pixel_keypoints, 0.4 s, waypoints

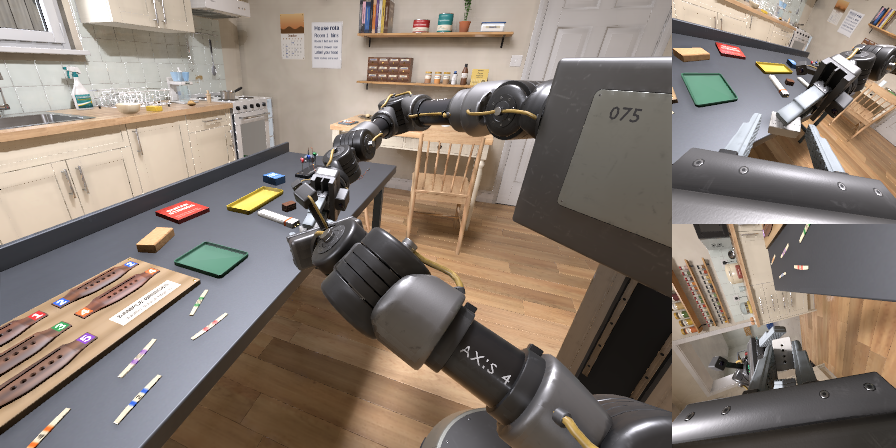R -48 9 598, -30 69 -66, 3 70 71, 23. L -42 16 581, -29 -13 95, 92 -30 25, 62. Camera 401, 2 -90 -44

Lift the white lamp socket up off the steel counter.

R493447500474500513475511486 L493529520496500515454521516
